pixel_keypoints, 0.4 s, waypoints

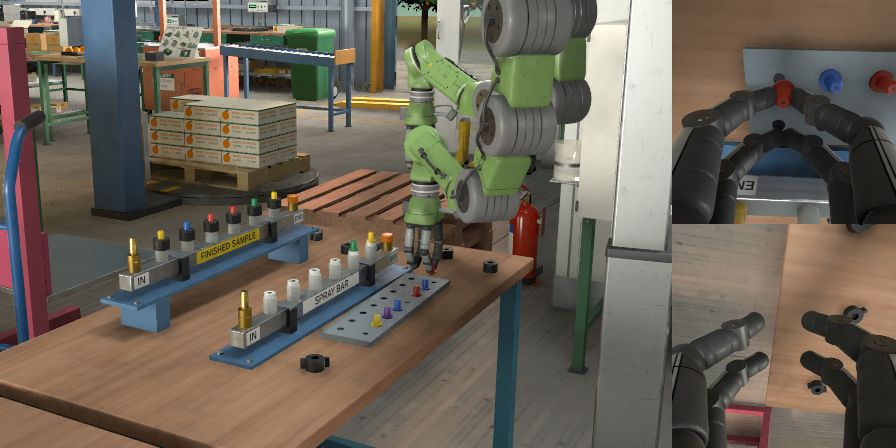R 209 -154 2268, 0 97 26, -35 24 -91, 28, tips 18 -22 147, 18 21 147, -18 21 147, -18 -21 147. L 188 85 1957, 0 97 26, -47 23 -85, 7, tips 18 11 147, 18 -12 147, -18 -6 145, -18 5 145. Base. Camera 633, 0 -97 -26

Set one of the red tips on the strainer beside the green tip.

R584335500585404501580409498t500500500i500500500m500500500r500500500 L533431460530517462534514459t500487494i500519491m500514493r500487493 B500500500
